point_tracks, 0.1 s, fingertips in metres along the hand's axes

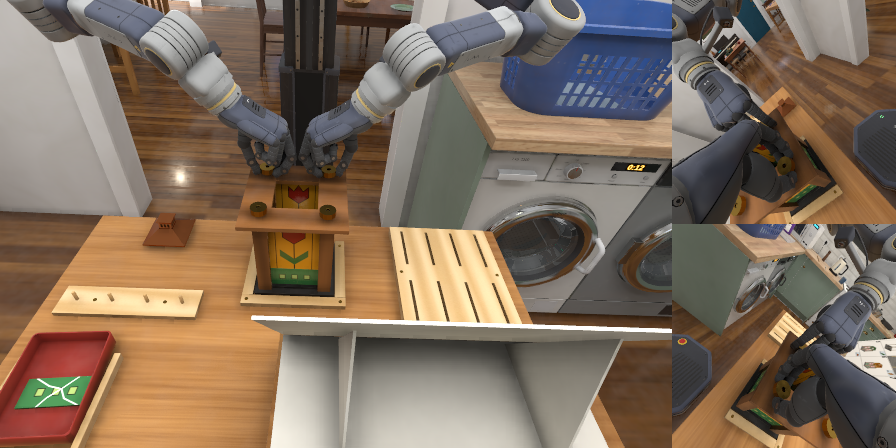R -123 -101 689, -7 74 66, 100 0 10, 18, tips 13 29 124, 24 62 125, 6 63 125, -9 40 59, -21 39 53. L -12 -99 693, -5 74 67, 99 9 -4, 18, tips 16 -30 124, 24 -62 125, 6 -64 124, -9 -40 59, -21 -39 53. Base. Camera 577, 6 -74 -67
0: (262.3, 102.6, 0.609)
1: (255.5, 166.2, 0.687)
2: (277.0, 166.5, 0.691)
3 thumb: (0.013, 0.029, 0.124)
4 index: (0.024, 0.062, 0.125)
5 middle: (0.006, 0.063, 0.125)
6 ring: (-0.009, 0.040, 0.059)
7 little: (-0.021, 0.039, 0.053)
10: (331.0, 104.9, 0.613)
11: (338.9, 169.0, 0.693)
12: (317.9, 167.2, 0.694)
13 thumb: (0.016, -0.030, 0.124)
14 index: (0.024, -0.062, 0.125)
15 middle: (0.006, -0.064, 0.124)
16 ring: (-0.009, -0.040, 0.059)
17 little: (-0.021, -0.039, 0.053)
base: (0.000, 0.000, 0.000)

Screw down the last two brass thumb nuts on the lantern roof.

0: (262.5, 102.9, 0.609)
1: (260.6, 165.0, 0.692)
2: (272.5, 168.1, 0.687)
3 thumb: (0.017, 0.049, 0.117)
4 index: (0.022, 0.053, 0.122)
5 middle: (0.006, 0.054, 0.121)
6 ring: (-0.010, 0.040, 0.058)
7 little: (-0.021, 0.040, 0.051)
10: (331.2, 105.7, 0.612)
11: (333.7, 170.8, 0.689)
12: (322.6, 166.7, 0.696)
13 thumb: (0.016, -0.048, 0.118)
14 index: (0.023, -0.054, 0.123)
15 middle: (0.006, -0.055, 0.121)
16 ring: (-0.010, -0.040, 0.058)
17 little: (-0.021, -0.040, 0.052)
